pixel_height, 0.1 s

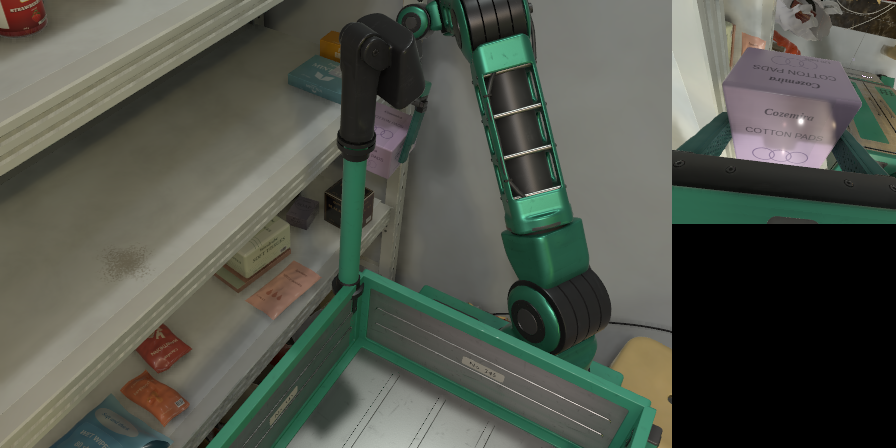R 111 880 1201, -24 93 -28, 86 7 -51, 111. Camera 1343, 1 68 73, 100 -2 0

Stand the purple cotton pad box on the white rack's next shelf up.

R364130497498500498497
